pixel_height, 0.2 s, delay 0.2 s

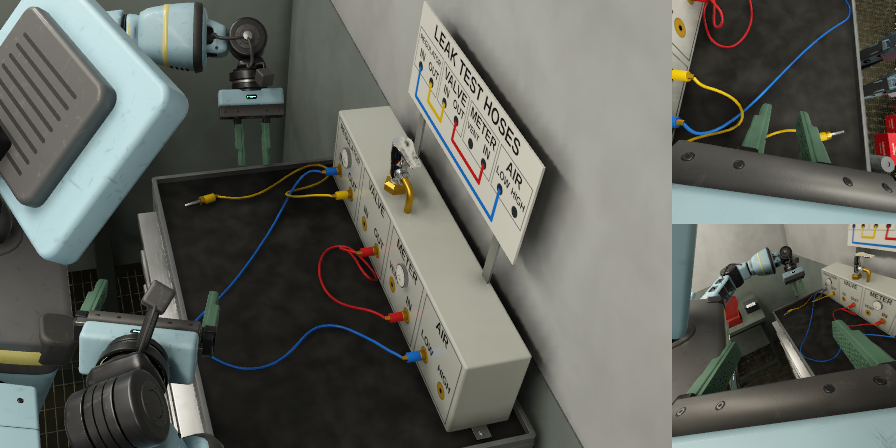R -131 729 663, 1 29 96, 100 5 -2, 110. L -57 976 1229, 12 75 -65, -99 2 -16, 31. Camera 1072, 6 67 74, 100 -9 0

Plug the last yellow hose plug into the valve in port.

R156297344 L243160085500535500500
